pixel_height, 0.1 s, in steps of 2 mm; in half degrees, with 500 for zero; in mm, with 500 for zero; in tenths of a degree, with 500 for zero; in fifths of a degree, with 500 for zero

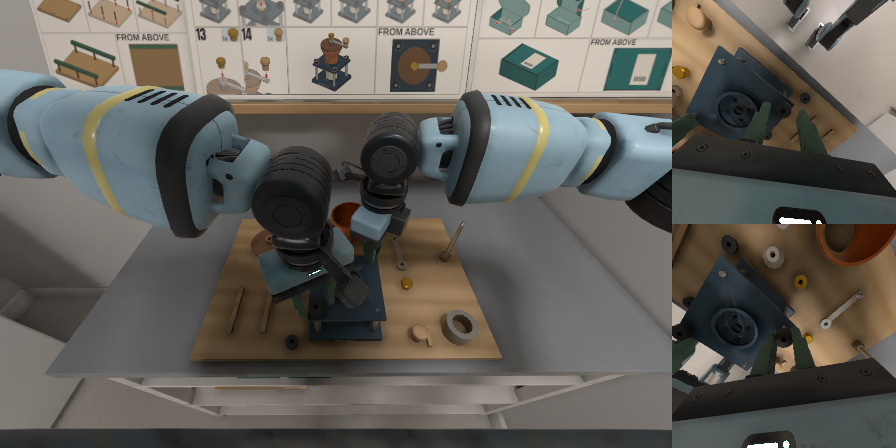R 70 359 282, 0 100 0, 52 0 85, 22. L -33 354 176, 3 100 -5, -90 0 -44, 37. Base. Head 0 46. Camera 1351, 0 72 70, 100 0 0

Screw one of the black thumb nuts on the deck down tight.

R372249496500500500478 L314300498503461503501 E500499
